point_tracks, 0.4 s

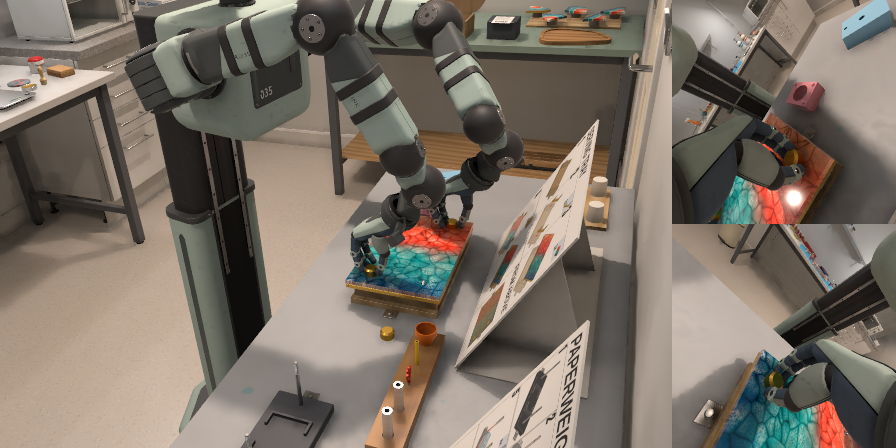R 62 76 1138, 6 87 49, -82 -24 53, 18, tips 12 23 104, 18 54 106, 4 53 105, -10 48 102. L 226 -7 1261, 5 87 49, 81 26 -53, 19, tips 13 -21 104, 18 -53 105, 4 -52 105, -10 -47 103. Base. Camera 700, -7 -87 -49
0: (367.3, 206.4, 1.079)
1: (379.0, 269.0, 1.128)
2: (360.9, 263.1, 1.148)
3: (0.012, 0.023, 0.104)
4: (0.018, 0.054, 0.106)
5: (0.004, 0.053, 0.105)
6: (-0.010, 0.048, 0.102)
10: (453.1, 163.6, 1.202)
11: (459.5, 222.0, 1.251)
12: (441.5, 217.0, 1.272)
13: (0.013, -0.021, 0.104)
14: (0.018, -0.053, 0.105)
15: (0.004, -0.052, 0.105)
16: (-0.010, -0.047, 0.103)
base: (0.000, 0.000, 0.000)

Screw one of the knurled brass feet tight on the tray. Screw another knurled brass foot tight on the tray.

0: (365.5, 207.5, 1.078)
1: (370.1, 270.2, 1.129)
2: (367.0, 263.6, 1.147)
3: (0.015, 0.040, 0.100)
4: (0.017, 0.042, 0.103)
5: (0.004, 0.049, 0.104)
10: (452.9, 164.4, 1.200)
11: (452.1, 222.8, 1.251)
12: (448.4, 217.7, 1.269)
13: (0.015, -0.043, 0.098)
14: (0.017, -0.042, 0.101)
15: (0.003, -0.046, 0.102)
